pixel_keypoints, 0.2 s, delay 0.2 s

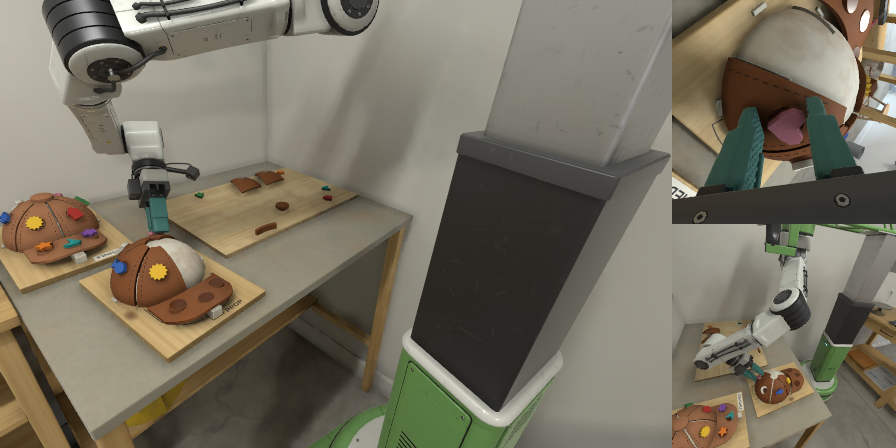R -374 14 704, 27 93 -24, 57 -36 -74, 36. Base. Camera 1304, 8 -88 -47

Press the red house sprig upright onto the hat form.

R316431500320514504326499497 B500500500
